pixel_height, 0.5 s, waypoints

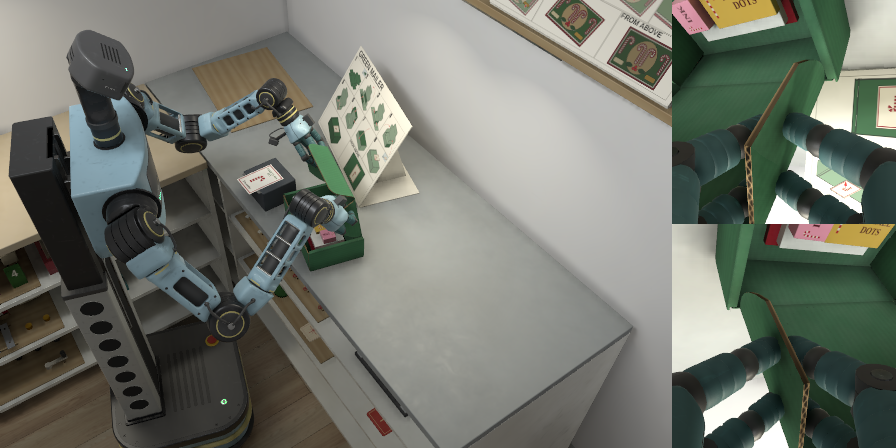R -8 1218 1159, 34 74 58, -60 -31 74, 0, tips 19 -8 130, 19 6 131, -19 7 132, -19 -7 130. L -70 1220 1383, 56 76 -32, 10 32 94, 0, tips 19 6 129, 19 -10 129, -19 -12 130, -19 2 128. Base. Camera 1394, -2 73 68, 100 2 0

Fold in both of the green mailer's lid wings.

R332219156531522477500t500510496i500483491m500482491r500514493 L313167155485477464500t500493497i500510494m500514494r500491495 B500500500
